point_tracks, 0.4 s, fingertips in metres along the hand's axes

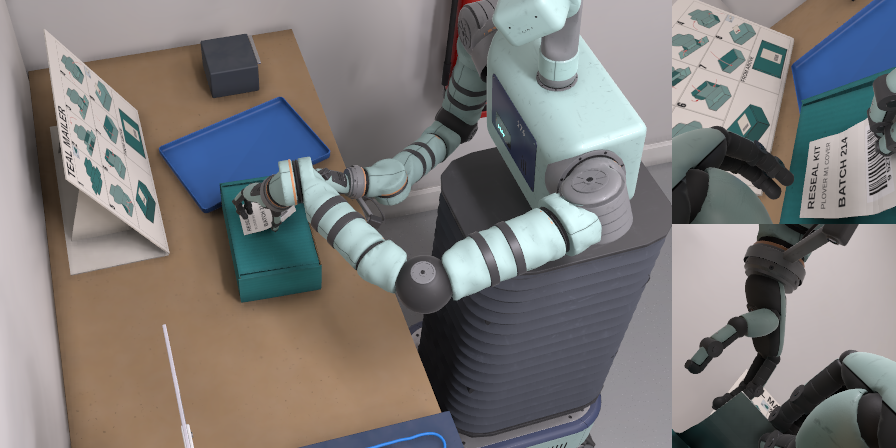R -88 -50 1855, -89 41 19, -40 -51 -76, 0, tips 13 35 103, 17 42 105, 6 42 105. L -140 -10 1809, -1 64 77, 82 44 -36, 49, tips 12 -8 105, 18 -70 106, 3 -70 105. Base. Camera 2307, 2 -64 -77
0: (345.0, 170.4, 1.832)
1: (291.3, 199.8, 1.862)
2: (286.8, 194.2, 1.847)
3 thumb: (0.013, 0.035, 0.103)
4 index: (0.017, 0.042, 0.105)
5 middle: (0.006, 0.042, 0.105)
10: (257.2, 174.0, 1.717)
11: (275.1, 226.0, 1.796)
12: (245.6, 209.6, 1.821)
13 thumb: (0.012, -0.008, 0.105)
14 index: (0.018, -0.070, 0.106)
15 middle: (0.003, -0.070, 0.105)
base: (0.000, 0.000, 0.000)

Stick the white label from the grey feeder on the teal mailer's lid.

0: (347.9, 177.0, 1.850)
1: (293.9, 205.3, 1.878)
2: (289.7, 199.7, 1.862)
3 thumb: (0.015, 0.055, 0.093)
4 index: (0.016, 0.024, 0.096)
5 middle: (0.004, 0.032, 0.099)
10: (252.4, 166.1, 1.766)
11: (269.3, 217.2, 1.846)
12: (240.7, 200.7, 1.871)
14 index: (0.018, -0.071, 0.105)
15 middle: (0.003, -0.070, 0.106)
